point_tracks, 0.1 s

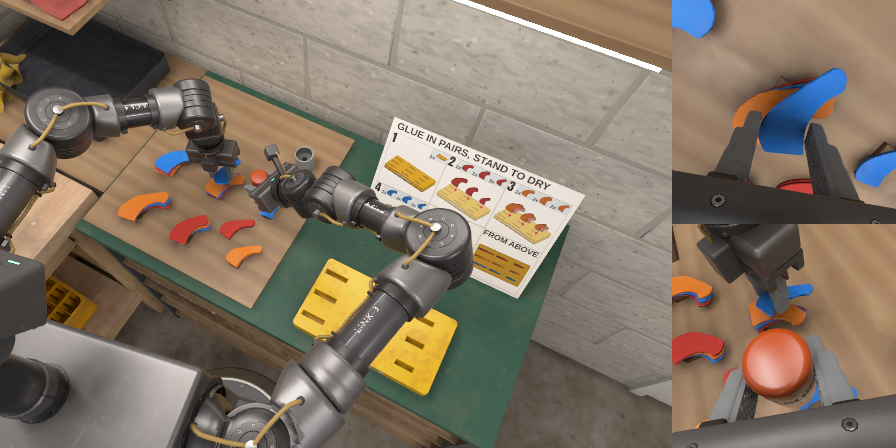R -179 -94 1116, -57 -17 80, 67 -66 34, 39. L -285 -126 1221, -1 44 90, 99 13 -6, 38. Base. Camera 1116, 1 -44 -90
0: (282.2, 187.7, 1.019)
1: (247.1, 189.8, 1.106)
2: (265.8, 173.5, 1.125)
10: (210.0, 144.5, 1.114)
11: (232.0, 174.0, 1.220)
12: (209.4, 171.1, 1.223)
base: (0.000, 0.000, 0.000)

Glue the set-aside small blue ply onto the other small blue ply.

0: (281.1, 185.6, 1.021)
1: (247.8, 186.2, 1.109)
2: (263.4, 172.7, 1.125)
10: (209.0, 143.5, 1.114)
11: (230.0, 172.9, 1.220)
12: (209.7, 170.5, 1.223)
